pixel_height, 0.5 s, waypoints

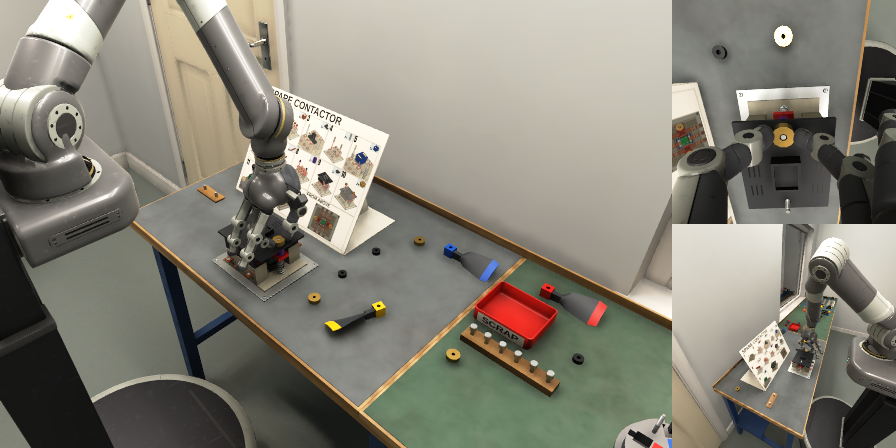R -135 714 908, 0 100 0, -77 0 -63, 20, tips 0 -23 176, 30 108 170, 0 20 178, -30 95 176. Base. Camera 831, -1 60 80, 100 1 0

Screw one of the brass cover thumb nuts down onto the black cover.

R276235117500597500485t500510496i500500500m500484493r500500500 B500500500
